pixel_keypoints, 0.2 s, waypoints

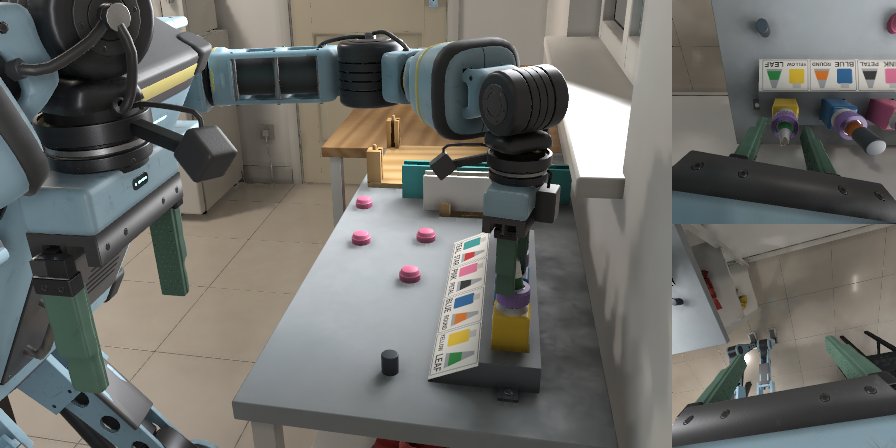R -142 69 466, 5 91 41, -23 41 -88, 110. L 209 59 783, 5 92 40, 46 -37 81, 48. Base. Camera 515, -5 -91 -41

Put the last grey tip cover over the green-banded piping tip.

R266403502 L643421496629546500652584491 B499500500
